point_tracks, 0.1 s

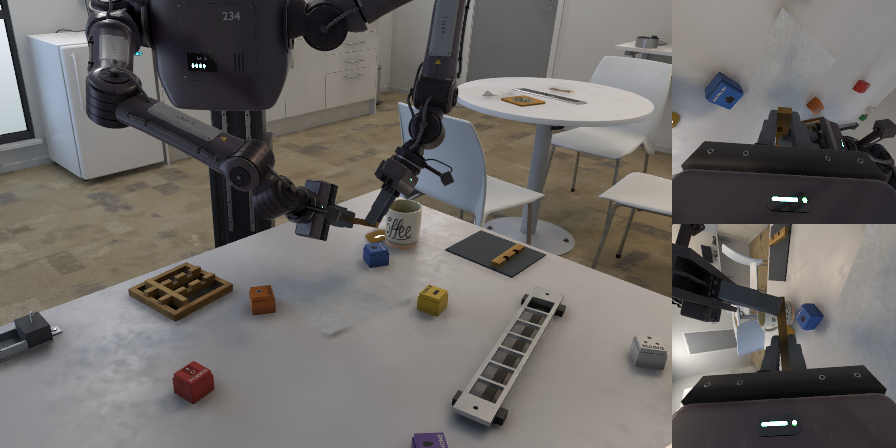R 23 -10 1233, 63 18 75, -21 98 -6, 11. L 78 -11 1222, -51 86 7, -34 -13 -93, 19. Base. Camera 640, 1 -91 -42
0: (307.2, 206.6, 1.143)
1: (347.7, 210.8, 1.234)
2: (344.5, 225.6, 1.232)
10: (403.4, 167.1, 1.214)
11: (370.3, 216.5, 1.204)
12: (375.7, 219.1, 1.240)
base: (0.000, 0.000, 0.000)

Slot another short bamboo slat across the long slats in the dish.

0: (307.0, 206.6, 1.143)
1: (347.0, 213.5, 1.234)
2: (345.0, 223.0, 1.233)
10: (403.4, 167.1, 1.214)
11: (371.6, 217.1, 1.213)
12: (374.4, 218.4, 1.231)
